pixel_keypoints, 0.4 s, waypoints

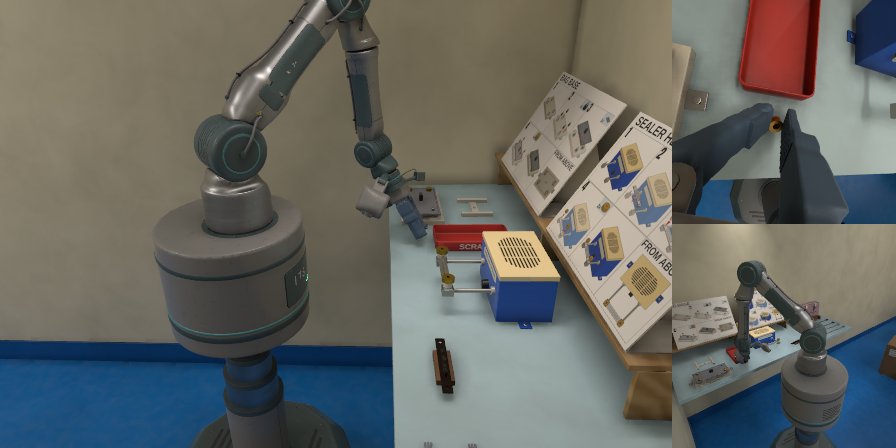R 220 23 1338, 50 86 13, -24 28 -93, 15. Base. Camera 644, -5 -90 -43

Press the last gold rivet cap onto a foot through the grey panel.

R547464512581508498580513504 B500500500
